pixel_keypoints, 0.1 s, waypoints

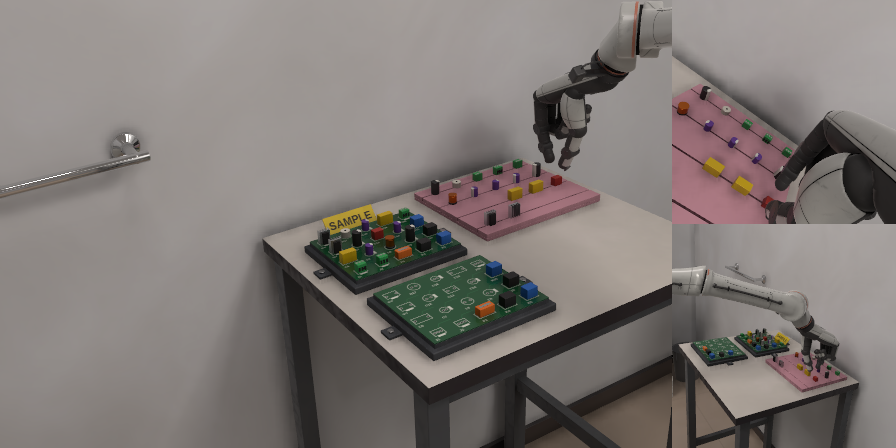R 408 -125 1494, 5 88 46, -49 -38 78, 4, tips 21 48 177, 22 85 179, 9 62 105, -14 57 94, -30 55 85. Base. Camera 654, -8 -89 -44

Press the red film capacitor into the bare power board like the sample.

R726304506725400505714392508t500500500i499500500m500500500r500500500l500500500 B500500500
